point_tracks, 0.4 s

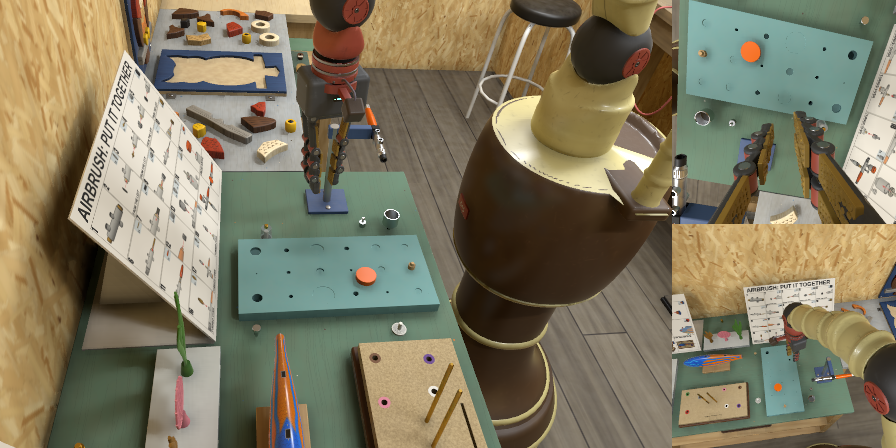R -20 -80 857, -10 73 68, -92 18 -33, 23. Base. Camera 713, 10 -73 -68
0: (329.4, 106.9, 0.776)
1: (334.9, 170.8, 0.865)
2: (309.7, 175.0, 0.850)
base: (0.000, 0.000, 0.000)

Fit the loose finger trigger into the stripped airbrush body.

0: (297.3, 167.9, 0.740)
1: (306.2, 228.4, 0.828)
2: (279.5, 234.1, 0.814)
